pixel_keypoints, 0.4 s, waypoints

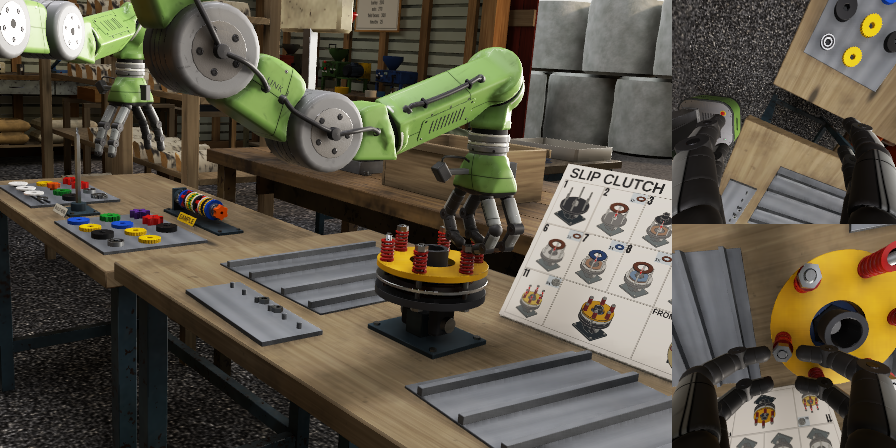R 212 41 1114, -6 97 22, -46 -22 86, 24, tips 18 -20 131, 18 20 130, -18 19 130, -18 -19 131. L -438 -164 1588, -5 97 22, 46 -18 87, 126, tips 19 74 147, 18 -74 147, -18 -74 146, -18 74 147. Base. Camera 1250, 6 -97 -22

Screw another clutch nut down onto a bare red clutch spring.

R638420507647539520615534494t500500500i500500501m500501501r500500500 L295300500t500499501i500501500m500499500r500502499 B501500500
